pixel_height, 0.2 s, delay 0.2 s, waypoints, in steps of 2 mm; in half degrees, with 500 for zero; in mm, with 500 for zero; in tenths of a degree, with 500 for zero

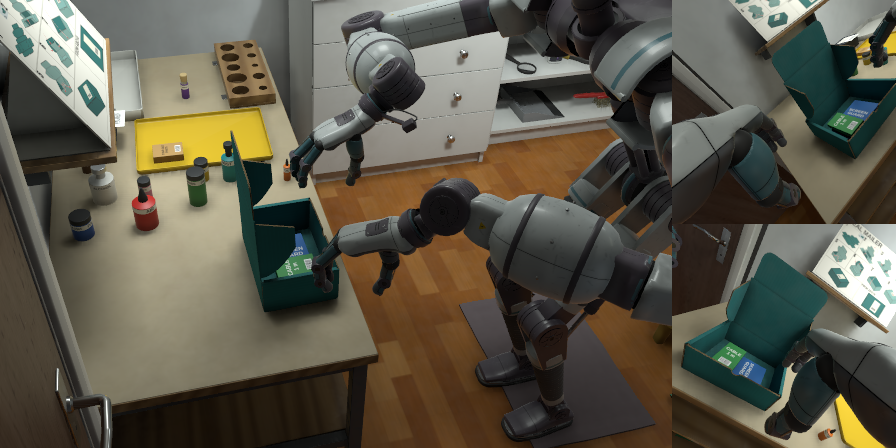R 3 958 1252, -17 98 -5, -95 -18 -26, 89, tips 22 3 153, 30 112 155, 6 113 154. L 55 932 919, -14 99 0, 99 14 -8, 70, tips 22 -13 153, 29 -103 155, 6 -103 154. Base. Camera 1913, 2 66 76, 100 -2 0

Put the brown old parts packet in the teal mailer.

R304141482502500494501t500500500i500500500m500499499 L354281490500501500499t500500500i500500500m500500500 B500501500
